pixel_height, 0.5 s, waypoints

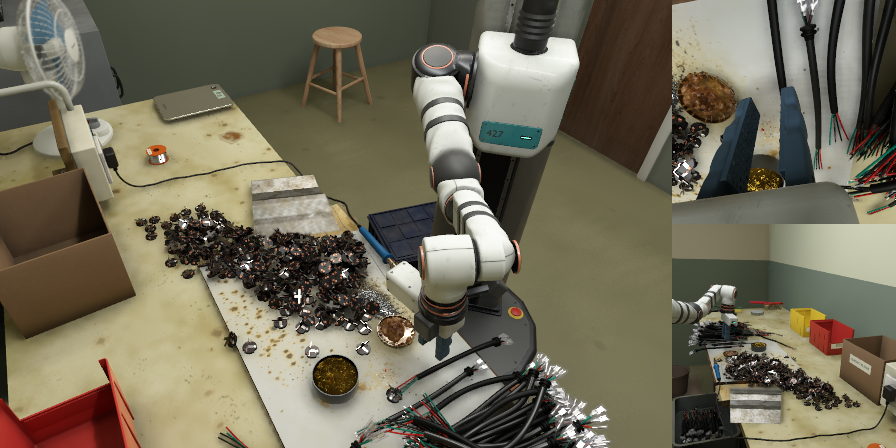R 166 659 460, 11 99 5, 61 -3 -79, 26. Camera 725, 0 65 76, 100 0 0

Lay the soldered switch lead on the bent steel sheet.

R466341065520516481500
